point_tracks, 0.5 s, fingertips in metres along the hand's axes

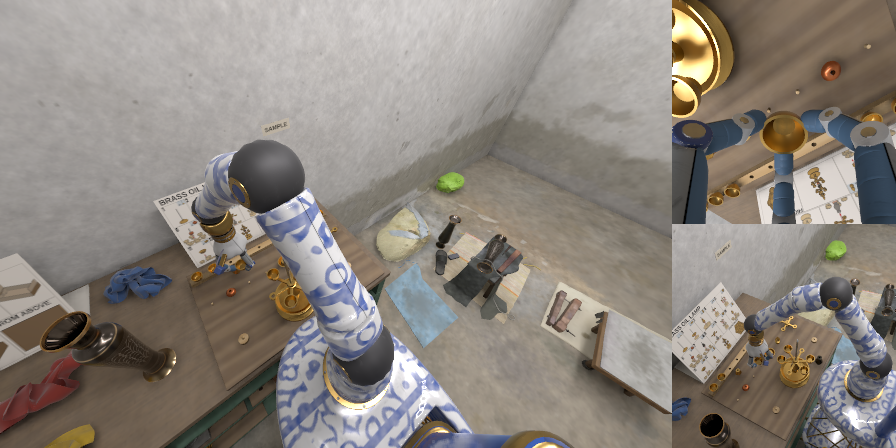R -304 128 737, -1 66 75, -88 -36 31, 33, tips 0 -26 146, 22 12 146, -21 12 146. Base. Camera 826, 0 -66 -75
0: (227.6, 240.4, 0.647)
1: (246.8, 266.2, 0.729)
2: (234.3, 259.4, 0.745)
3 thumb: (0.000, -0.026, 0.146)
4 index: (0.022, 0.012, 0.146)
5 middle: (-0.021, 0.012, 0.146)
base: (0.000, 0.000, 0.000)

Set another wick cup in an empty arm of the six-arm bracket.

0: (252.4, 260.4, 0.591)
1: (266.9, 286.7, 0.672)
2: (260.1, 278.0, 0.690)
3 thumb: (0.000, -0.018, 0.143)
4 index: (0.012, 0.006, 0.141)
5 middle: (-0.012, 0.007, 0.142)
